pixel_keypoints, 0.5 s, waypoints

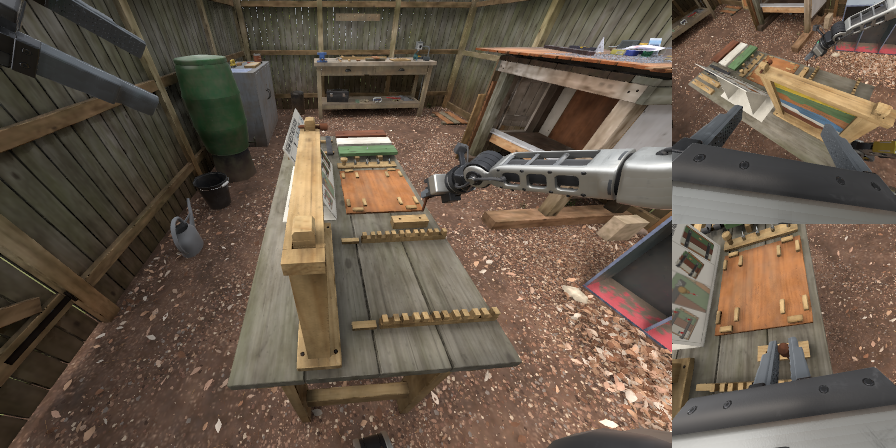R 280 -91 679, -16 12 98, 98 -7 17, 15. L -222 -171 248, 56 10 82, 45 80 -40, 110. Base. Head -11 41. Camera 519, 0 -75 -66

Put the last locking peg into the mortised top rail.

R621411295587456320595461311 L105114500 B500500500
